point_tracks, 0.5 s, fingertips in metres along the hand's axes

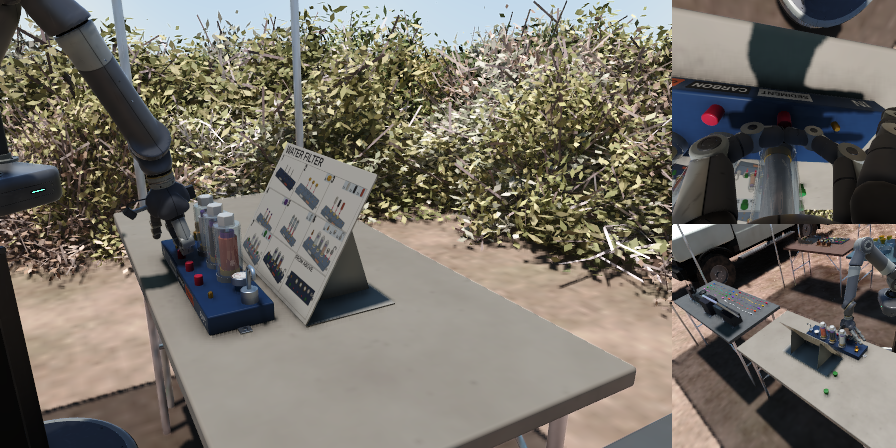R -372 64 1300, 15 88 44, -54 -30 78, 0, tips 0 -12 152, 30 124 158, 0 8 155, -30 123 158. Base. Camera 518, -2 -95 -31
0: (168.8, 204.9, 1.247)
1: (184.2, 250.5, 1.292)
2: (181.6, 247.7, 1.308)
3 thumb: (0.000, -0.012, 0.152)
4 index: (0.030, 0.124, 0.158)
5 middle: (0.000, 0.008, 0.155)
6 ring: (-0.030, 0.123, 0.158)
base: (0.000, 0.000, 0.000)

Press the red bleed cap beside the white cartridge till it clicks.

0: (168.1, 203.5, 1.246)
1: (183.6, 249.1, 1.291)
2: (181.0, 246.2, 1.307)
3 thumb: (0.000, -0.010, 0.159)
4 index: (0.030, 0.125, 0.157)
5 middle: (0.000, 0.007, 0.160)
6 ring: (-0.030, 0.125, 0.157)
